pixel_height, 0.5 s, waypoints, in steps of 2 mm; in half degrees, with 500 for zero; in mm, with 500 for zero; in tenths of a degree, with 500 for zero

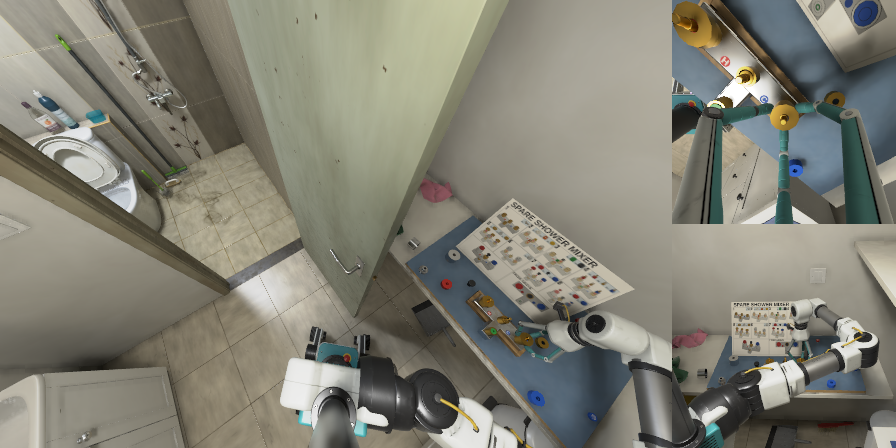R 666 895 54, 0 100 0, 78 0 -63, 36, tips 0 -24 198, 21 13 199, -22 12 198. Base. Camera 1832, -1 86 51, 100 1 0

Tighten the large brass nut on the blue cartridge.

R525338468500656500485t500531488i458475480m541476480 B500500500
